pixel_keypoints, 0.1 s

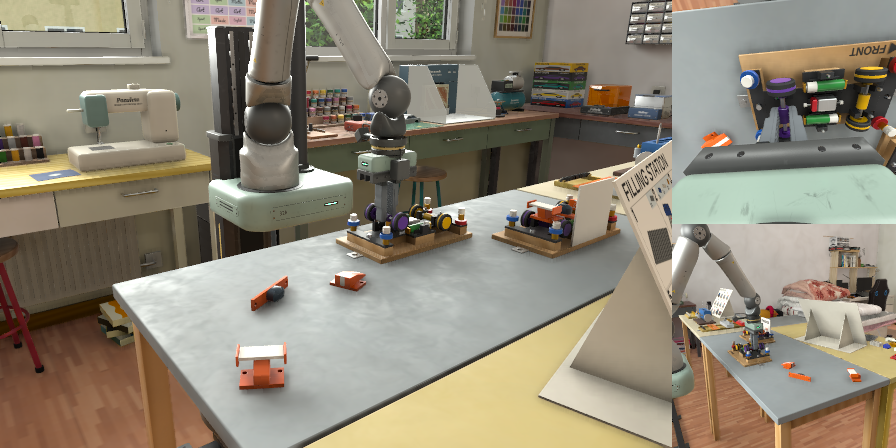R 98 -19 1037, 0 95 31, 80 -19 57, 13. Camera 373, 0 -95 -31

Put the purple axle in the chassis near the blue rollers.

R551397503544489505552486498
